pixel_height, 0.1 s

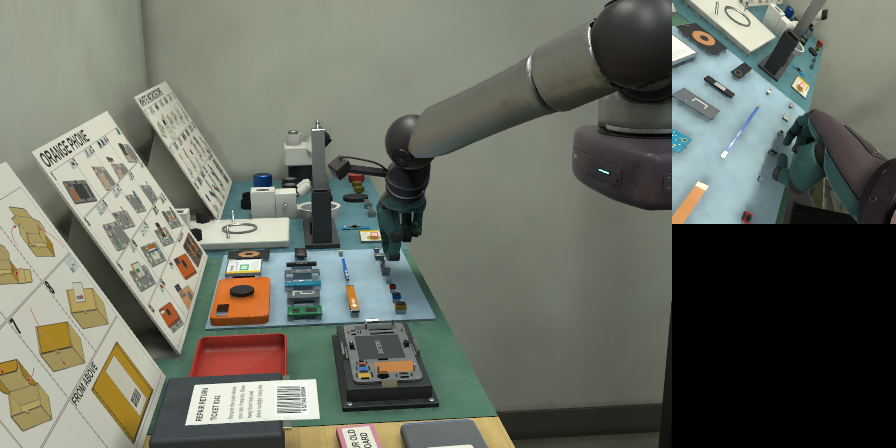R 79 377 1203, -1 100 0, -7 0 100, 5, tips 18 32 106, 18 62 108, 6 43 74, -10 40 66, -22 39 60. Base. Camera 406, -1 25 97, 100 2 0

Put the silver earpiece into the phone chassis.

R390262024501501500500t500500500i500500500m500500500r500500500l500500500 B500500500
